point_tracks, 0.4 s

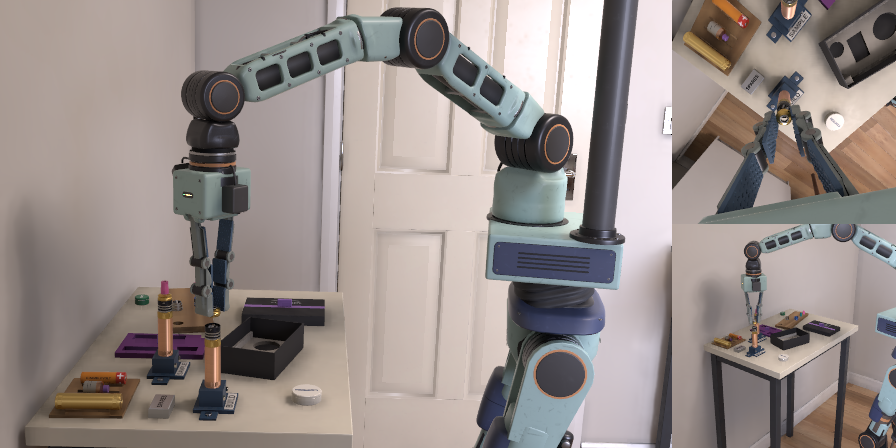R -173 104 1117, -3 98 20, 55 -15 82, 20. Base. Camera 498, 3 -98 -21
0: (211.6, 212.9, 1.093)
1: (201.5, 300.2, 1.100)
2: (221.1, 293.7, 1.133)
base: (0.000, 0.000, 0.000)

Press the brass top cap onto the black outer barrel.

0: (211.4, 225.1, 1.096)
1: (206.4, 310.3, 1.112)
2: (216.1, 306.9, 1.129)
